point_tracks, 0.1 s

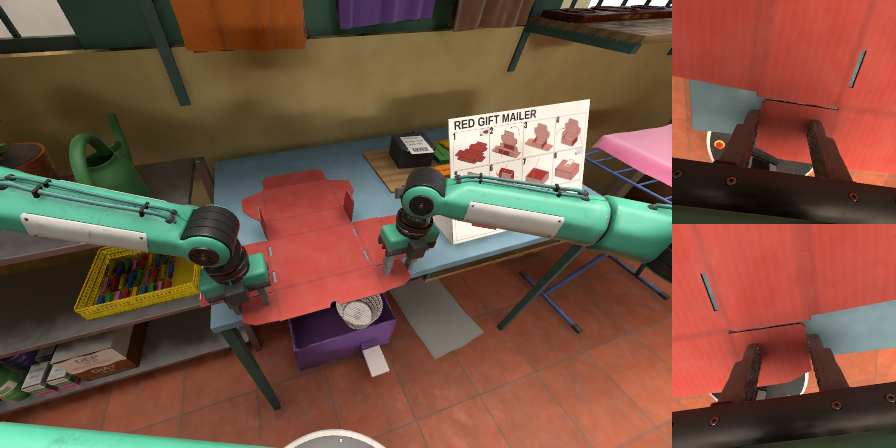R 143 97 615, -6 73 68, 96 -15 25, 46. L -173 163 547, 7 70 71, 95 -26 16, 47. Base. Head 4 44. Camera 513, 0 -72 -70
0: (410.2, 227.6, 0.534)
1: (383.9, 267.9, 0.607)
2: (409.5, 262.5, 0.624)
10: (230.8, 268.8, 0.462)
11: (267.1, 297.7, 0.553)
12: (234.4, 307.7, 0.542)
base: (0.000, 0.000, 0.000)
head: (0.072, 0.768)

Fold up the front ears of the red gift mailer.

0: (409.6, 223.6, 0.526)
1: (382.6, 264.9, 0.598)
2: (407.7, 259.9, 0.615)
10: (229.4, 264.8, 0.454)
11: (267.1, 294.5, 0.544)
12: (235.1, 304.5, 0.535)
